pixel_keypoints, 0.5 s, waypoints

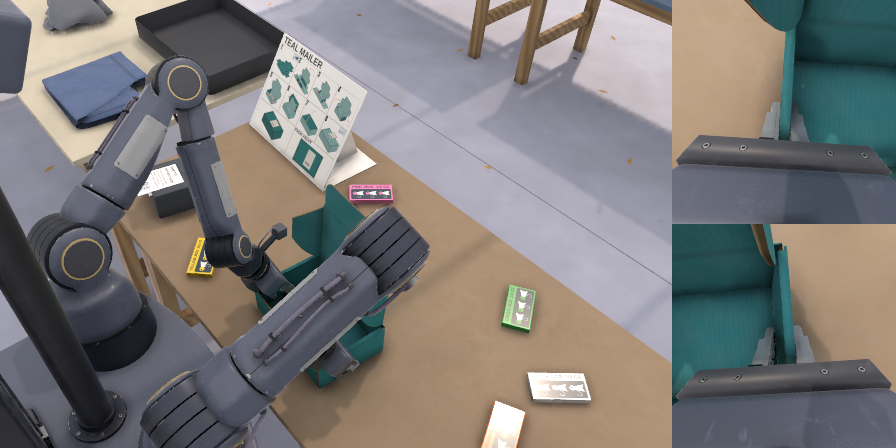R 23 266 1240, 42 39 82, 57 59 -57, 23. L -109 133 1371, 42 38 82, 56 60 -57, 9. Base. Camera 1098, 0 -70 -71

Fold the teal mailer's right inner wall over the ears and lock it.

R486682498510695494517710500 L422565502452597504447587501 B500500500
